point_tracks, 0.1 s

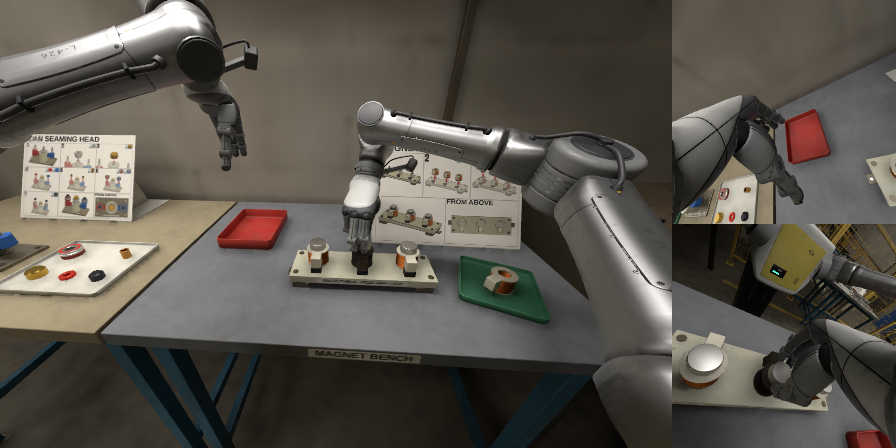R 62 41 542, -1 87 49, -40 44 -80, 30, tips 15 26 134, 26 72 135, 7 72 135, -11 47 60. L -211 -141 493, 0 88 48, 20 47 -86, 104, tips 9 10 133, 25 -112 135, 6 -113 135, -11 -113 131. Camera 394, 0 -88 -48
0: (365.8, 192.0, 0.484)
1: (365.1, 235.8, 0.562)
2: (358.4, 246.6, 0.522)
3: (0.015, 0.026, 0.134)
4: (0.026, 0.072, 0.135)
5: (0.007, 0.072, 0.135)
6: (-0.011, 0.047, 0.060)
10: (220.9, 89.7, 0.435)
11: (228.7, 163.1, 0.440)
12: (238.5, 149.5, 0.546)
13: (0.009, 0.010, 0.133)
14: (0.025, -0.112, 0.135)
15: (0.006, -0.113, 0.135)
16: (-0.011, -0.113, 0.131)

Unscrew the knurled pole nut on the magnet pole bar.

0: (365.0, 191.9, 0.484)
1: (361.3, 236.9, 0.557)
2: (362.1, 245.3, 0.527)
3: (0.014, 0.050, 0.126)
4: (0.024, 0.060, 0.132)
5: (0.006, 0.059, 0.131)
6: (-0.012, 0.046, 0.060)
10: (220.5, 89.7, 0.435)
11: (228.5, 163.2, 0.440)
12: (238.3, 149.5, 0.546)
